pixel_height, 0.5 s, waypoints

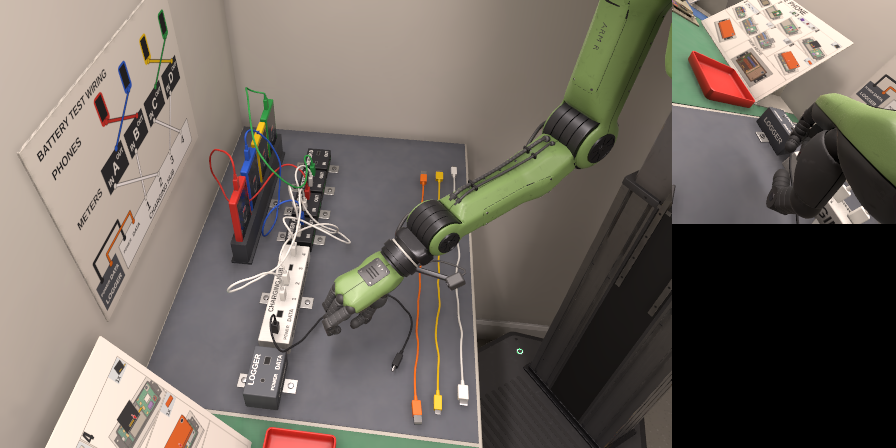R 11 770 492, -36 92 -13, -76 -38 -54, 12, tips 17 28 107, 17 66 108, 6 44 74, -10 40 66. Base. Camera 824, 0 73 69, 100 0 0

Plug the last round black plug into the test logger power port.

R372335047460534461501t500500500i499500500m500500500r500500500 B500500500
